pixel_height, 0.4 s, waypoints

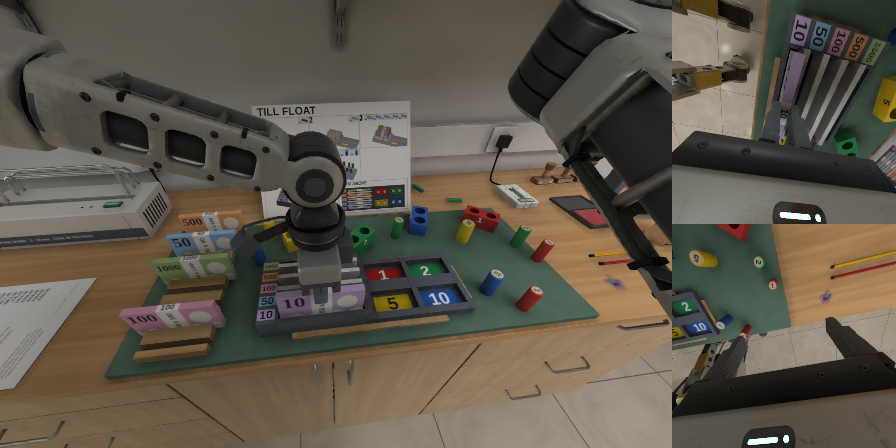R 477 213 323, 0 100 0, 99 0 13, 110. L -24 325 221, 0 100 0, -12 0 99, 11. Base. Camera 435, 0 65 76, 100 0 0

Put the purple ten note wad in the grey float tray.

L320297090500500500515 B499500500
